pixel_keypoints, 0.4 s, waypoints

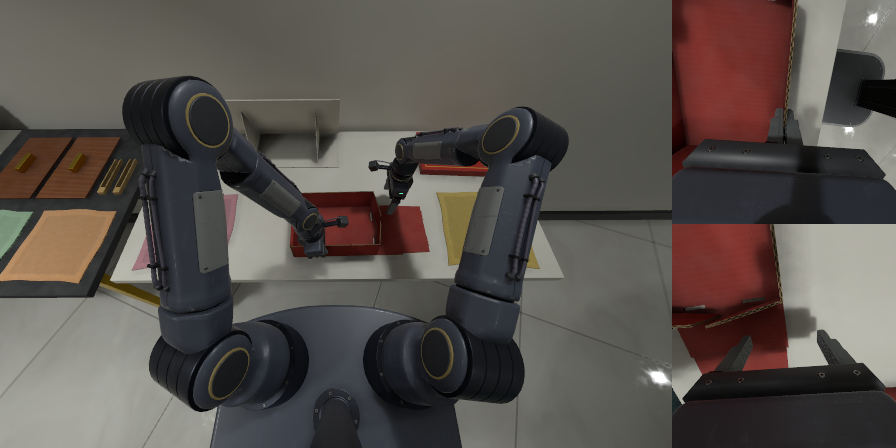R 180 -86 890, -10 50 86, 1 -86 51, 94. L -37 78 788, 21 46 86, 3 88 -48, 2. Base. Head 0 60. Camera 777, 0 -50 -87

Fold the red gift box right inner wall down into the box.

R552425502545484498541438505 L476511500487544497487530503 B500500500 E500500
